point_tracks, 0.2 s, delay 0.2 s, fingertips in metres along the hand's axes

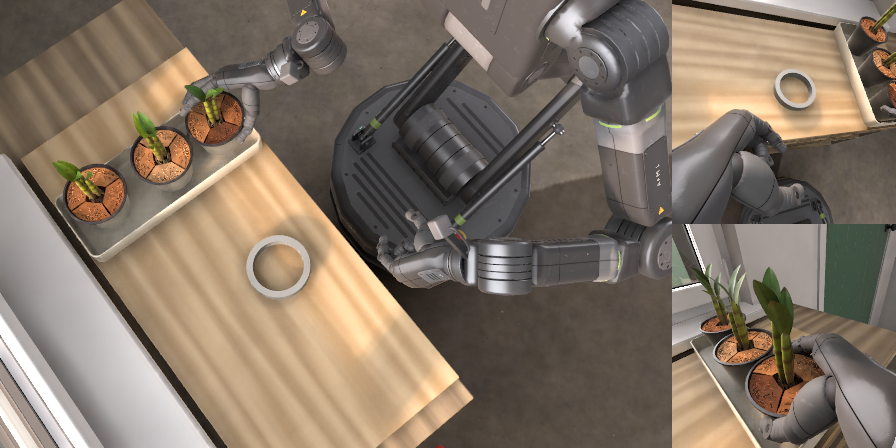R -197 -168 1254, -38 79 49, -91 -40 -6, 88, tips 16 8 124, 22 112 121, 5 109 124, -12 105 122, -27 98 105. L 96 9 1138, -22 -56 80, 69 -67 -28, 26, tips 15 -18 124, 15 -76 126, 7 -43 74, -10 -41 67, -21 -39 59. Base. Camera 1239, 0 -29 -96
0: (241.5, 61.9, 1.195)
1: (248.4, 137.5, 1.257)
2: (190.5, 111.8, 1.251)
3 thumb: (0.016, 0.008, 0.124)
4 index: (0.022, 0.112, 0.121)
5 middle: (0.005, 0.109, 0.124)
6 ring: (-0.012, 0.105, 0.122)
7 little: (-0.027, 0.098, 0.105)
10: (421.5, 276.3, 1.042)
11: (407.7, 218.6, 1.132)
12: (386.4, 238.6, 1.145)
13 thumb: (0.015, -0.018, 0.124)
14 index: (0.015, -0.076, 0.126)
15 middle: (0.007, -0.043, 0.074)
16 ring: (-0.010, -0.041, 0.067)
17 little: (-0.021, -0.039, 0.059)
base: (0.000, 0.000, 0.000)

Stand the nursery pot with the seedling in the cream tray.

0: (241.5, 62.0, 1.195)
1: (249.4, 138.0, 1.257)
2: (189.3, 111.3, 1.251)
3 thumb: (0.012, 0.008, 0.125)
4 index: (0.023, 0.116, 0.119)
5 middle: (0.004, 0.117, 0.122)
6 ring: (-0.013, 0.112, 0.120)
7 little: (-0.027, 0.101, 0.104)
10: (421.6, 276.4, 1.042)
11: (407.9, 218.6, 1.132)
12: (386.4, 238.8, 1.145)
15 middle: (0.007, -0.044, 0.073)
